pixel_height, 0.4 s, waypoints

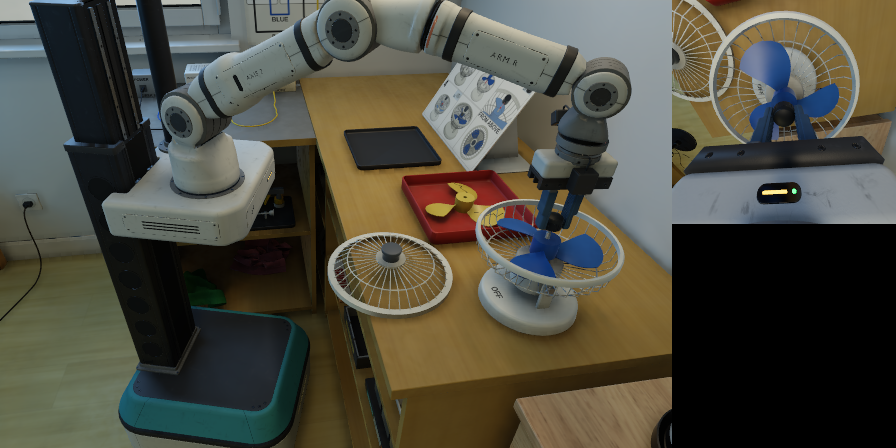R 367 443 641, -1 100 0, 100 1 7, 29. Base. Camera 630, 1 58 81, 100 -2 0

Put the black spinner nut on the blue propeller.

R552221184500500500494 B500500500
